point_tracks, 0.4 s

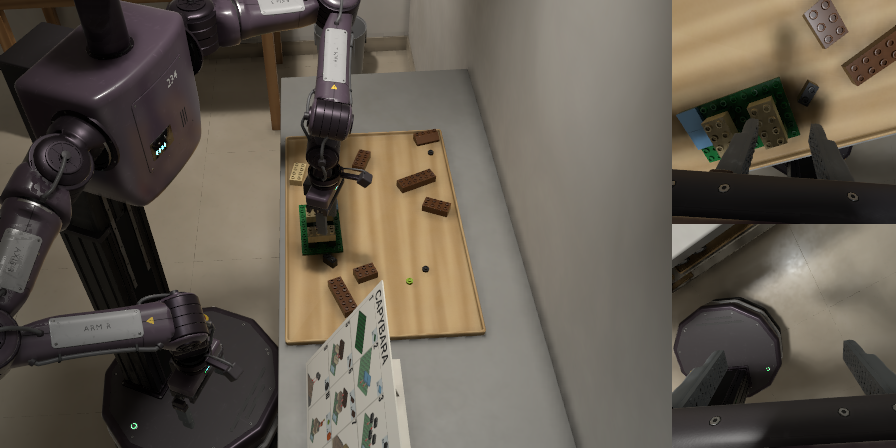R -248 322 1373, 2 68 73, -37 69 -63, 110. L -20 -8 1611, 3 68 73, -34 70 -63, 48. Base. Camera 1286, -3 -68 -73
0: (193.0, 359.5, 1.285)
1: (219.7, 366.1, 1.414)
2: (186.3, 423.7, 1.332)
10: (324.1, 179.9, 1.523)
11: (320.7, 229.9, 1.590)
12: (331.3, 208.7, 1.633)
base: (0.000, 0.000, 0.000)

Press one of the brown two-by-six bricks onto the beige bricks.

0: (192.7, 359.5, 1.286)
1: (219.4, 366.2, 1.414)
2: (186.0, 423.7, 1.333)
10: (334.0, 217.3, 1.479)
11: (324.0, 264.3, 1.551)
12: (346.5, 247.3, 1.582)
